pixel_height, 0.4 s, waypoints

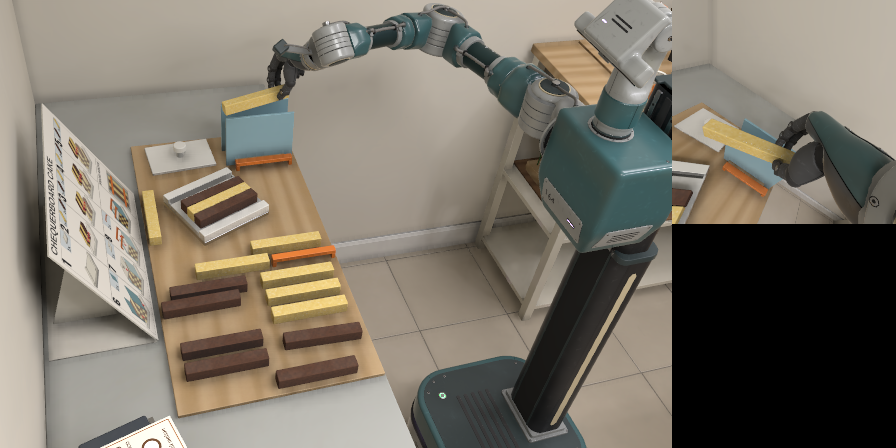R -41 907 1383, -25 97 1, -42 -12 90, 18, tips 15 30 124, 24 63 125, 7 63 125, -10 42 56, -22 42 51. Base. Camera 1128, 7 68 73, 100 -10 0

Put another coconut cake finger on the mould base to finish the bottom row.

R238148114501471501485t501508498i499496499m500497499r500500500l501499500 B500500500
